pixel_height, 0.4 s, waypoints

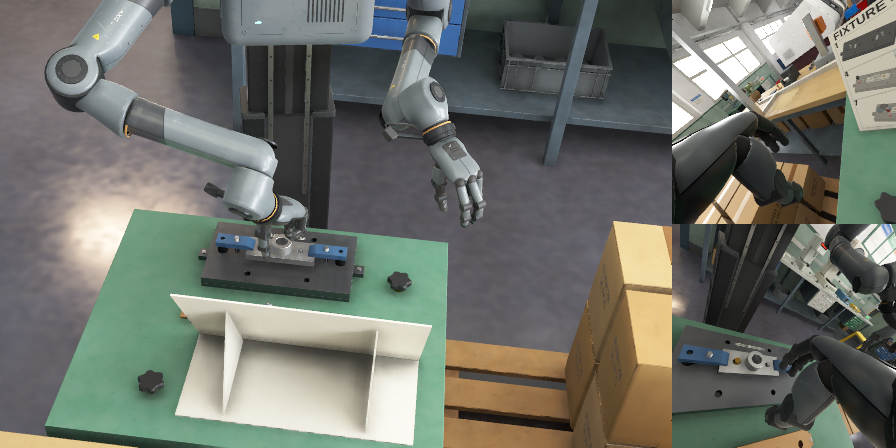R -49 1207 1293, 0 100 1, 61 0 79, 57, tips 17 10 124, 27 83 125, 6 84 125, -13 40 66. L 285 1150 1333, 14 97 -21, -54 26 80, 58, tips 16 -9 124, 27 -84 125, 6 -84 124, -13 -41 67. Base. Camera 1350, 3 67 74, 100 -5 0

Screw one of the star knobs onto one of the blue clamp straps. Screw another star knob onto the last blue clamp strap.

R223262130500551500501t500500500i500500500m500500500r500500500 L436226162507523503501t500500500i500500500m500500500r500500500 B500500500
